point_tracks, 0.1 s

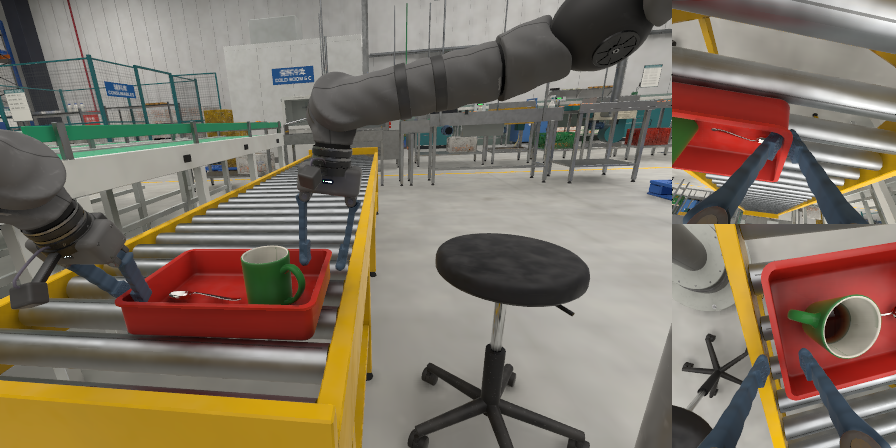R -22 59 570, -9 95 31, -99 -12 10, 46. L -327 118 530, 11 68 73, -99 1 14, 3. Camera 304, -5 -95 -30
0: (328.0, 189.7, 0.533)
1: (341.0, 258.9, 0.567)
2: (304.0, 253.8, 0.574)
10: (86.8, 250.0, 0.443)
11: (129.4, 295.1, 0.532)
12: (142.0, 295.3, 0.529)

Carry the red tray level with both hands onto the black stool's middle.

0: (328.3, 199.1, 0.539)
1: (341.3, 267.0, 0.573)
2: (304.6, 261.9, 0.579)
10: (86.8, 249.8, 0.443)
11: (130.3, 294.8, 0.531)
12: (141.4, 295.0, 0.529)
